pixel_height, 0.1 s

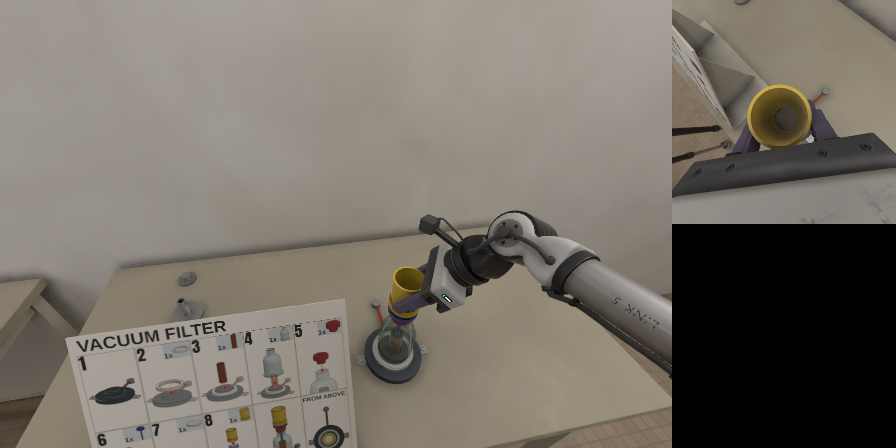R 127 441 344, -54 81 23, 39 0 92, 55. Base. Camera 667, 0 62 78, 100 0 0

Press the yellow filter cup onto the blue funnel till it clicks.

R403294220500500500487 B500500500
